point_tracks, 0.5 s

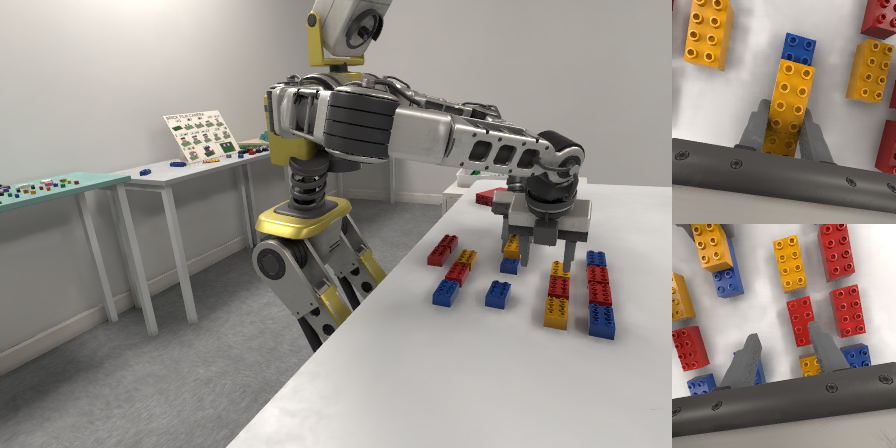R 360 63 703, 26 76 60, 86 11 -50, 54. L 384 54 875, -15 99 -6, -86 -10 49, 31. Base. Camera 373, -7 -95 -31
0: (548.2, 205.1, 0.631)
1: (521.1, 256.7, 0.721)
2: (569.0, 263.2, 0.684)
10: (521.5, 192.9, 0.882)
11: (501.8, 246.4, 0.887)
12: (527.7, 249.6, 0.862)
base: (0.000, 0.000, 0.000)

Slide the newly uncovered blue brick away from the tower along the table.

0: (517.2, 202.3, 0.723)
1: (497.8, 246.8, 0.816)
2: (538.7, 252.2, 0.778)
10: (521.5, 193.0, 0.882)
11: (504.3, 246.8, 0.885)
12: (525.0, 249.3, 0.865)
